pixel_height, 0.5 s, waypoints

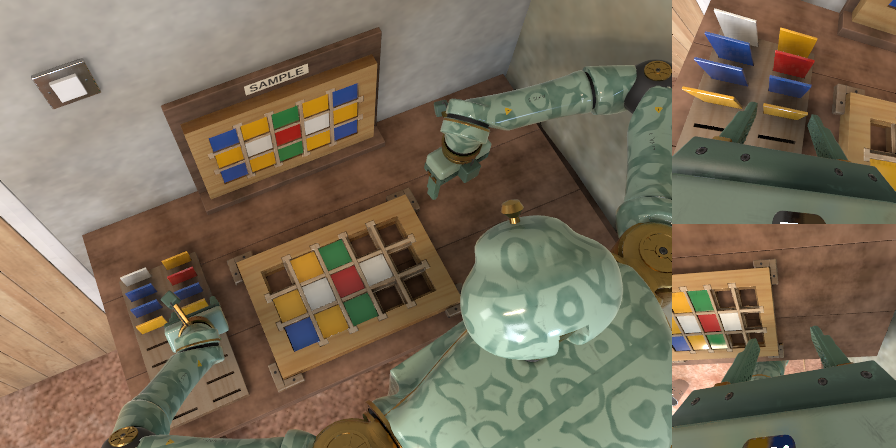R 195 1159 624, -1 100 0, 84 1 54, 72. L -315 1328 425, -25 77 59, 92 0 40, 72. Base. Camera 1384, -2 91 42, 100 2 0

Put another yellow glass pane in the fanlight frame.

R449181225 L194310056500500500473 B500500500
